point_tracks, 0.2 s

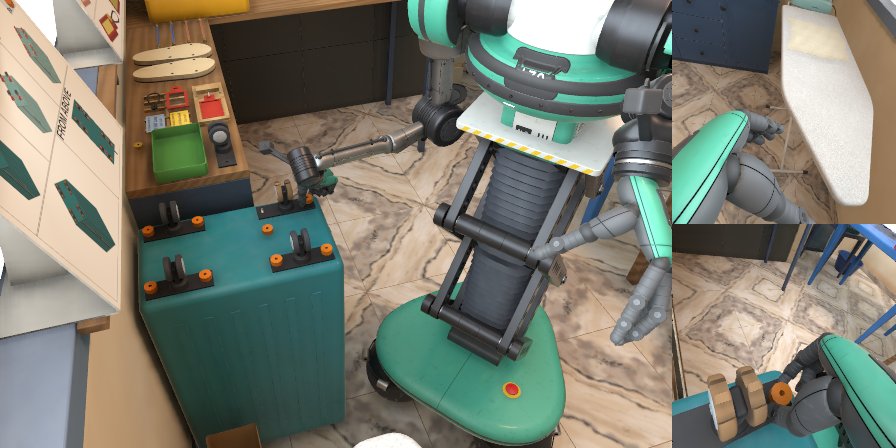R -70 -65 1300, -21 62 75, 48 -60 64, 11, tips 15 28 125, 15 65 126, 7 43 74, -10 40 66, -21 39 60. L 269 73 588, -66 68 32, -51 -71 48, 96, tips 15 12 123, 21 -106 124, 4 -106 125, -13 -107 122, -28 -104 102. Base. Camera 1568, -2 -73 -68
0: (315.5, 160.8, 1.210)
1: (302.9, 199.8, 1.290)
2: (309.5, 192.4, 1.310)
3: (0.015, 0.028, 0.125)
4: (0.015, 0.065, 0.126)
5: (0.007, 0.043, 0.074)
6: (-0.010, 0.040, 0.066)
7: (-0.021, 0.039, 0.060)
10: (674.6, 214.5, 0.550)
11: (543.5, 250.7, 0.616)
12: (621.0, 333.0, 0.560)
13: (0.015, 0.012, 0.123)
14: (0.021, -0.106, 0.124)
15: (0.004, -0.106, 0.125)
16: (-0.013, -0.107, 0.122)
17: (-0.028, -0.104, 0.102)
base: (0.000, 0.000, 0.000)

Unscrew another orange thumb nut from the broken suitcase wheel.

0: (315.6, 161.0, 1.210)
1: (304.2, 198.5, 1.294)
2: (308.4, 193.8, 1.307)
3: (0.016, 0.040, 0.122)
4: (0.017, 0.055, 0.123)
5: (0.007, 0.043, 0.071)
6: (-0.010, 0.040, 0.063)
7: (-0.020, 0.039, 0.057)
10: (674.8, 214.5, 0.550)
11: (543.7, 250.7, 0.616)
12: (621.1, 332.9, 0.560)
